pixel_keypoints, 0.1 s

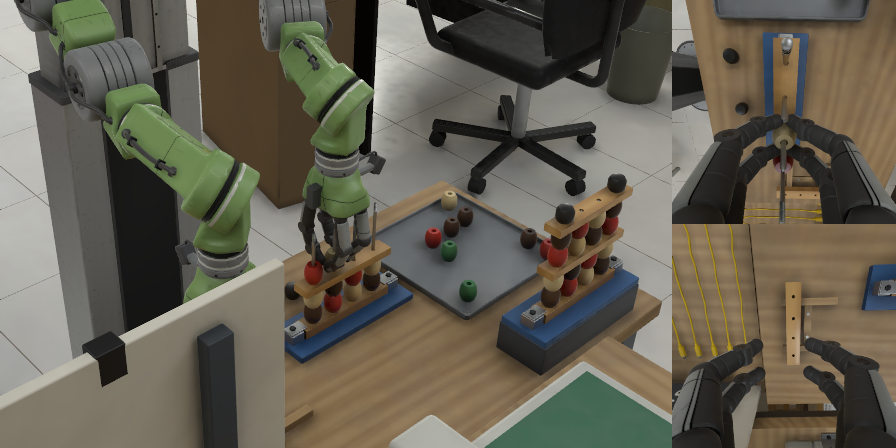R -136 171 1316, -3 83 56, 74 -36 57, 45, tips 18 -30 147, 18 31 146, -18 31 146, -18 -31 146. L -3 45 1511, -2 82 57, 68 43 -60, 1, tips 19 8 146, 18 -9 146, -18 -9 146, -18 9 146. Base. Camera 1019, 3 -82 -57

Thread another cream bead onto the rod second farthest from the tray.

R388588500368720499412684501i500500500m500500500r500500500 L499442502503553500491541502t500501500i500501500m500500500r500500500 B500500500
